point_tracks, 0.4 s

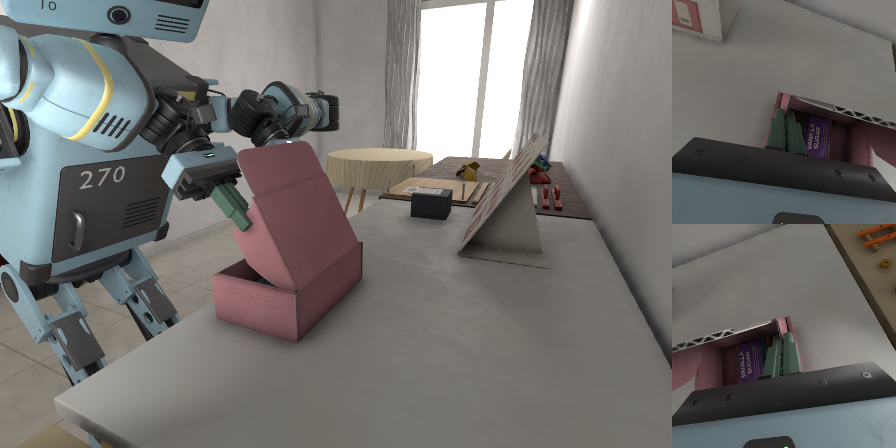R -132 -5 552, 64 76 -12, -50 28 -82, 2. L -36 -63 735, 65 75 -8, -39 25 -88, 2. Base. Camera 331, 0 -96 -30
0: (196.5, 158.8, 0.567)
1: (250.1, 217.6, 0.561)
2: (239.8, 221.7, 0.543)
10: (277.1, 145.5, 0.745)
11: (314.1, 191.8, 0.726)
12: (319.0, 189.8, 0.745)
base: (0.000, 0.000, 0.000)

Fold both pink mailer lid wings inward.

0: (175.4, 212.0, 0.615)
1: (235.1, 244.5, 0.587)
2: (226.0, 248.8, 0.570)
10: (256.7, 187.9, 0.799)
11: (300.8, 213.3, 0.755)
12: (305.8, 211.1, 0.772)
